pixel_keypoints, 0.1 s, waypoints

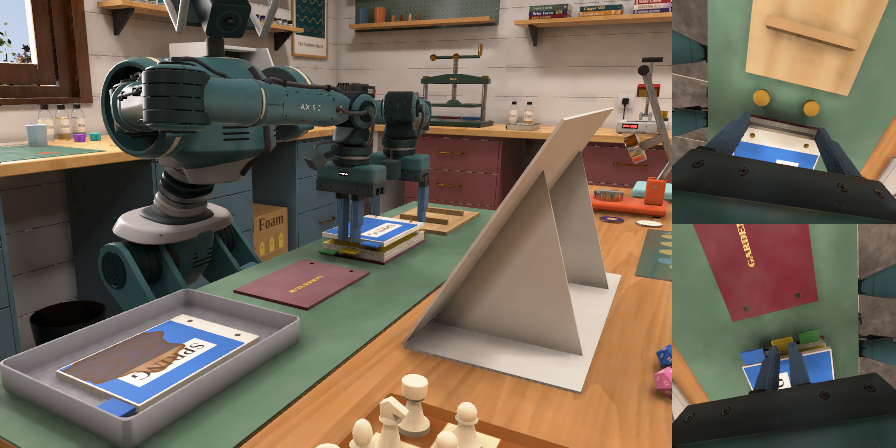R 23 17 966, -3 98 22, -85 -13 51, 14. L 124 -20 1125, 1 97 26, 85 13 -50, 90. Base. Camera 291, 1 -97 -23

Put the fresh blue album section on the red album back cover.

R513419500521525501503520504 L563403503585496502537487499 B500500500
